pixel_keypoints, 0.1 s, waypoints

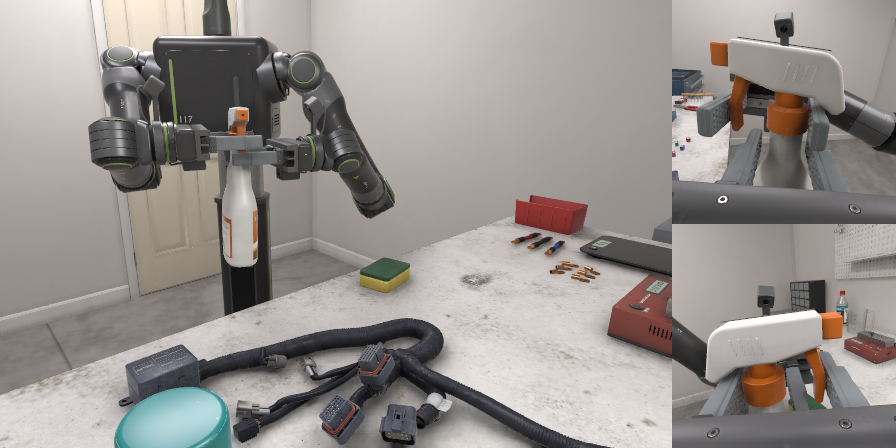R -144 -142 755, 93 -10 34, 36 27 -89, 63. L -172 -115 768, -89 12 -44, -45 -26 85, 41. Camera 361, 1 -96 -28

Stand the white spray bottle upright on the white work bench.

R340374500411368497419375503 L459395495389397495398404494
